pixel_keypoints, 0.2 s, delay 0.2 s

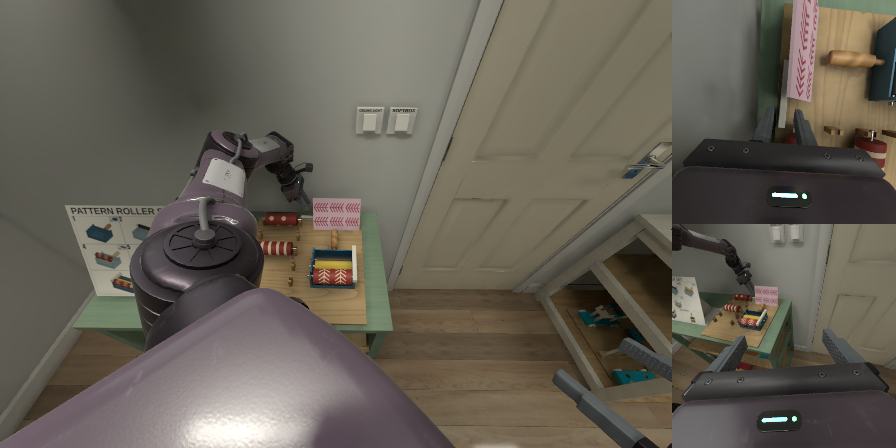R 335 179 302, -29 -36 89, 95 -22 22, 110. L -114 -75 929, 39 63 68, -4 74 -67, 28. Base. Camera 739, 0 -66 -75

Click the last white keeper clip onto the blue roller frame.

R901882503725738502798684502 L462452546476488546478480537 B500500500
